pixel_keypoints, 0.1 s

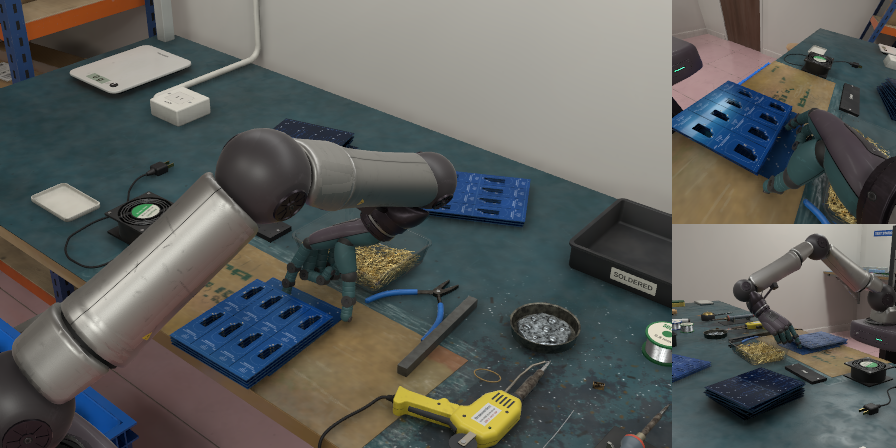R -28 108 1348, -24 96 14, -83 -28 48, 61, tips 15 -5 125, 15 99 125, 6 43 74, -10 40 66, -21 39 60. Base. Camera 821, -1 -85 -53

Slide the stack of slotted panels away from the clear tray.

R498492499503628498454599499t500500500i500500500m500500500r500500500l499501499 B500500500
